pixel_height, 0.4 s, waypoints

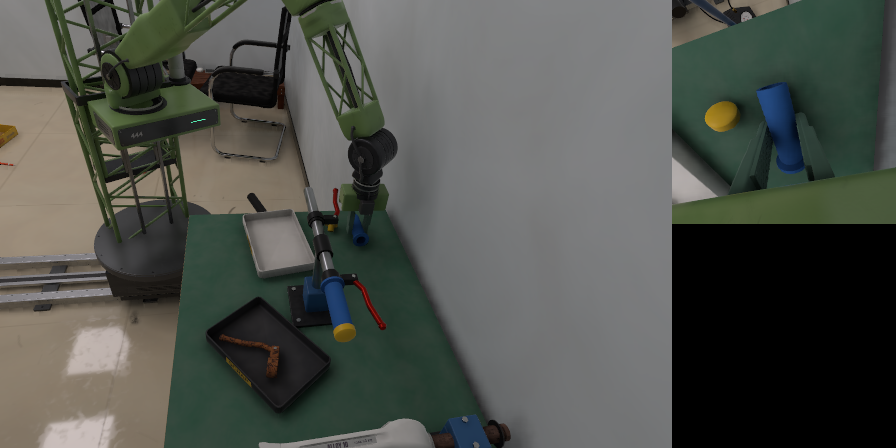R 135 682 816, 0 100 0, 98 0 18, 30. Camera 694, 8 63 77, 99 -12 0

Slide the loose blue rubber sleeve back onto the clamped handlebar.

R355209068500500500470
